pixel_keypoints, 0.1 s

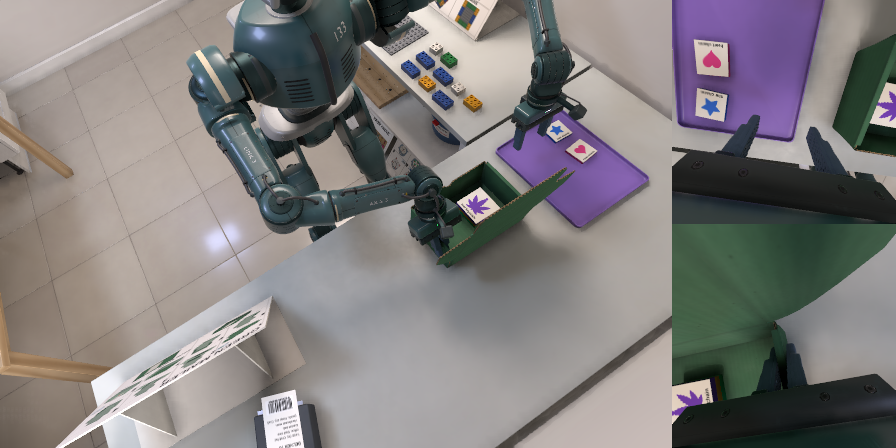R 258 62 953, 35 71 61, -85 52 -11, 9. L 493 -219 995, 20 52 83, -87 49 -10, 66. Base. Camera 1765, -14 -43 -89

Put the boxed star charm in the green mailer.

R595486509607536509600542510 L715304522688368524715346523 B500500500
